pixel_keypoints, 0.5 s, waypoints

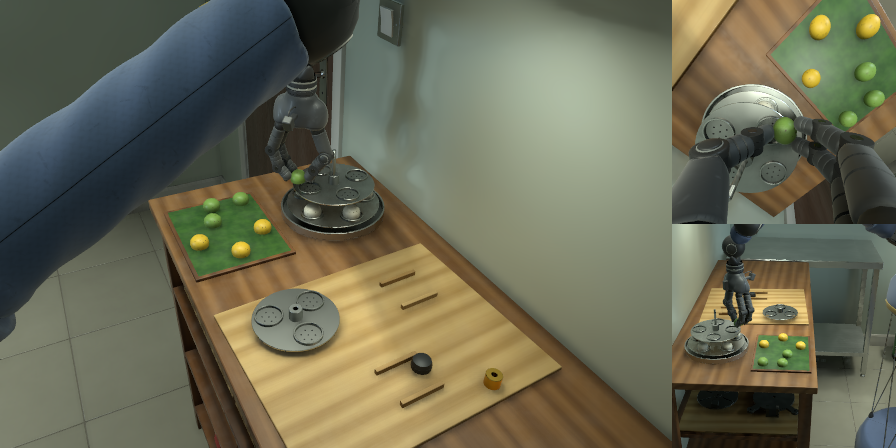R -78 -113 1180, -6 81 58, -94 -24 24, 23, tips 0 -24 176, 15 22 178, -15 21 177. Base. Camera 710, 3 -82 -57

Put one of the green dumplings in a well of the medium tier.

R475352514480430515468426512t500506498i500495499m500497499 B500500500
